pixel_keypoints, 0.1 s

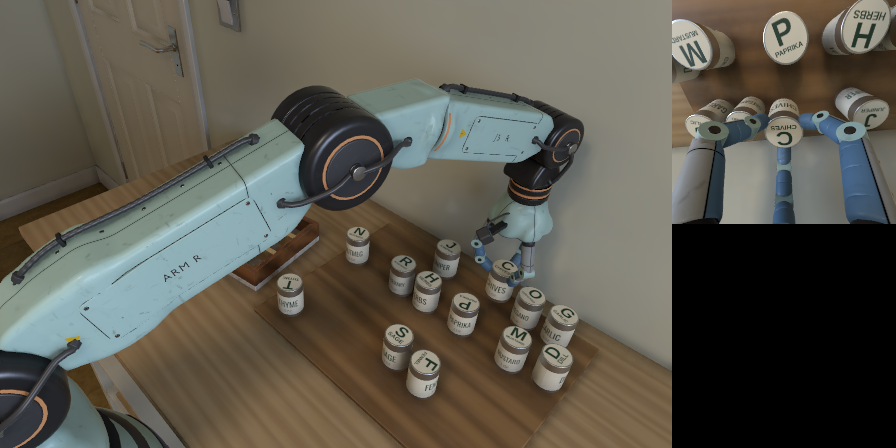R 285 73 852, -1 78 62, -15 -61 78, 38, tips 0 -27 146, 24 14 146, -22 13 146. Base. Camera 678, 1 -78 -62

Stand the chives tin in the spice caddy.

R686445471675549480664524467t500516493i479488490m519489490
